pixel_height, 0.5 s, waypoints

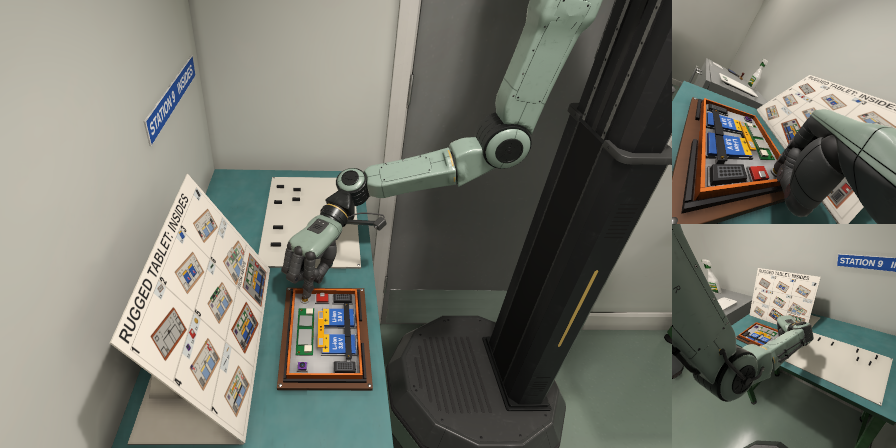R -46 735 715, -21 89 -42, -56 -46 -69, 0, tips 27 52 97, 24 56 148, 8 52 90, -14 48 80. Camera 761, 2 61 79, 100 -3 0

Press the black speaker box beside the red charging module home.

R305293016500500500500t501501500i499502501m500499500r500500500
